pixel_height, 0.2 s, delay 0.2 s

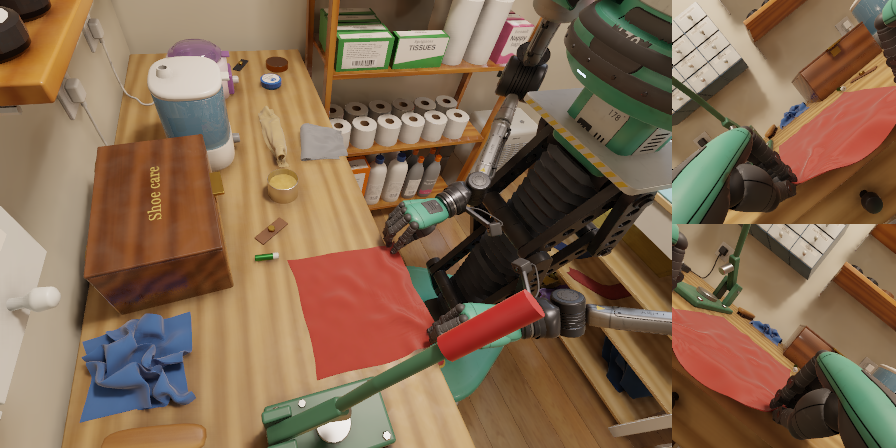R 186 597 426, -53 81 -25, -73 -58 -35, 0, tips 13 40 125, 22 47 125, 3 47 125, -13 47 122, -28 49 110. L 244 597 235, -59 81 -6, 80 59 8, 0, tips 14 -41 125, 21 -50 125, 4 -50 126, -12 -47 122, -28 -48 110. Base. Camera 614, 7 78 63, 100 -10 0

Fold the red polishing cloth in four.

R393228068507496479500t505531485i497484492m502493496r500500500 L440321069506504479500t504469486i498517493m501509495r500499500 B500500500
